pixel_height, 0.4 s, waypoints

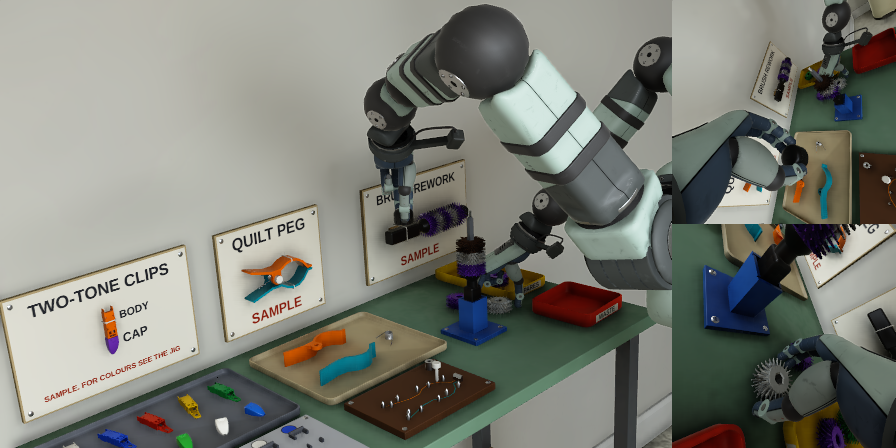R 249 625 1488, 0 100 1, -99 -1 14, 56, tips 12 5 105, 20 74 106, 5 73 105, -8 34 52. L 73 367 1241, 0 100 0, -3 0 -100, 22, tips 13 -22 104, 20 -56 105, 5 -57 105, -8 -36 47. Base. Camera 641, -2 29 96, 100 8 0

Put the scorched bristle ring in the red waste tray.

R497299020500500500502t500499500i500501500m500501500r500499503 L403210275500500500485t501491498i499505499m500504499r500500500
